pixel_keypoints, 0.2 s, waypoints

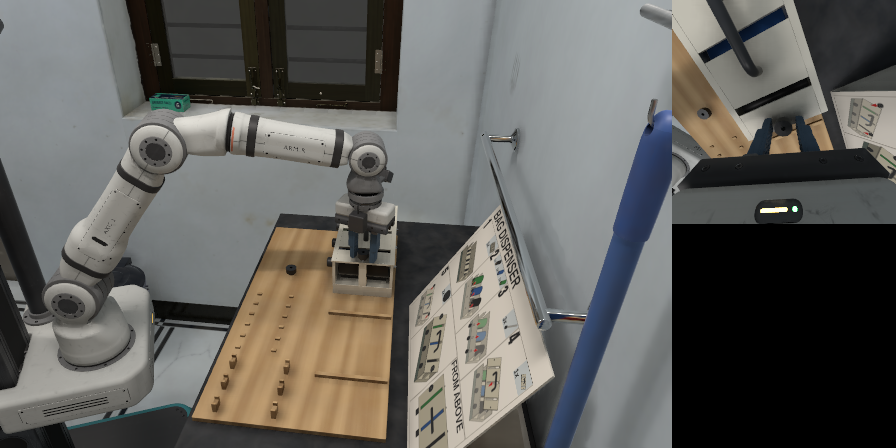R 58 62 1072, 0 86 52, 90 23 -38, 33. Base. Camera 1551, 0 -86 -51

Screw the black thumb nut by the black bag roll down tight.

R527467501514543491539542510 B500500500
